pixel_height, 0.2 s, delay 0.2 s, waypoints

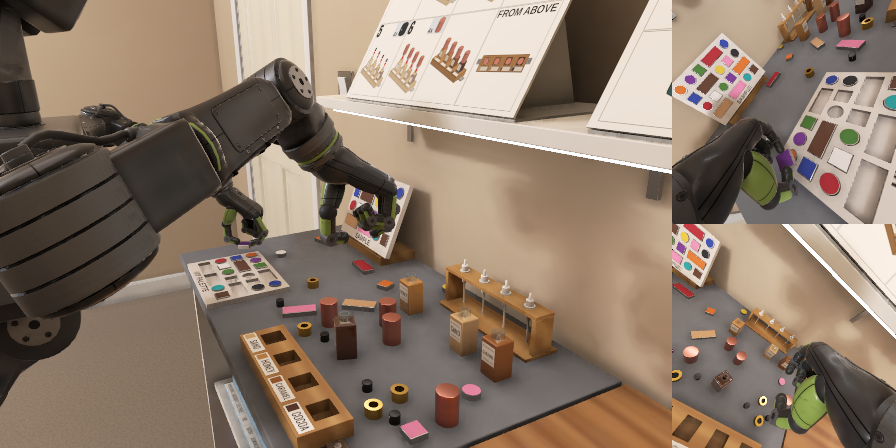R 22 235 634, 0 100 1, 90 0 43, 18, tips 17 24 106, 17 70 108, 6 43 74, -10 40 66, -21 39 60. L -226 414 1128, -5 100 -5, -99 -4 14, 12, tips 18 -28 107, 18 -65 108, 6 -45 63, -10 -43 56, -22 -41 51. Base. Camera 448, -1 31 95, 100 4 0

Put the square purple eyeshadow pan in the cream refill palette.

R359242213500500501500i500500500m500500500r500500500l500500500 L242251033497534504488t500495497i501506497m500500500r500500500l500500500 B500500500
